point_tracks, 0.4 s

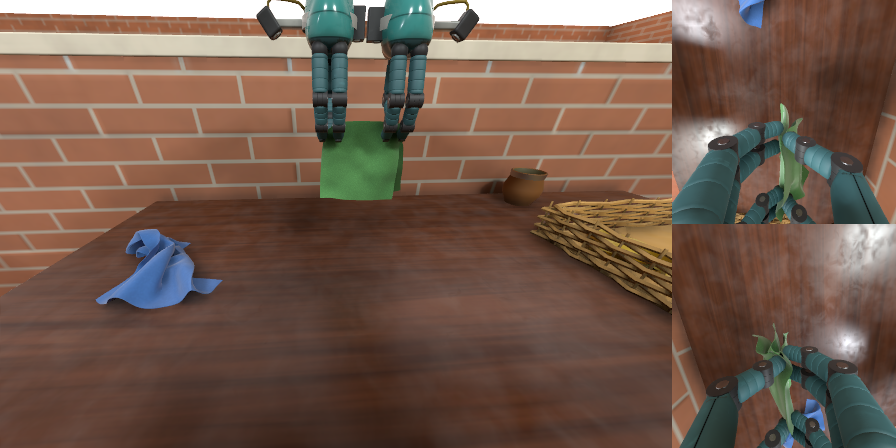R 84 -138 328, 0 87 49, 3 49 -87, 0, tips 0 -7 143, 12 7 145, -12 7 145. L -8 -136 324, 0 88 48, -2 -48 88, 0, tips 0 7 143, 12 -9 145, -12 -9 145. Base. Head 0 29. Camera 260, 0 -88 -48
0: (404.8, 21.4, 0.269)
1: (390.9, 128.2, 0.337)
2: (394.3, 129.8, 0.319)
3: (0.000, -0.007, 0.143)
4: (0.012, 0.007, 0.145)
5: (-0.012, 0.007, 0.145)
10: (328.6, 19.8, 0.266)
11: (329.4, 128.1, 0.332)
12: (329.3, 129.7, 0.315)
13: (0.000, 0.007, 0.143)
14: (0.012, -0.009, 0.145)
15: (-0.012, -0.009, 0.145)
base: (0.000, 0.000, 0.000)
head: (0.000, 0.501)

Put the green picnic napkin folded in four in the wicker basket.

0: (405.5, 22.3, 0.270)
1: (391.4, 128.5, 0.338)
2: (394.9, 130.2, 0.320)
3: (0.000, 0.000, 0.140)
4: (0.012, 0.000, 0.142)
5: (-0.012, 0.001, 0.142)
10: (329.4, 20.7, 0.267)
11: (330.0, 128.5, 0.333)
12: (329.9, 130.1, 0.316)
13: (0.000, 0.001, 0.140)
14: (0.012, -0.002, 0.143)
15: (-0.012, -0.003, 0.143)
base: (-0.001, -0.037, 0.002)
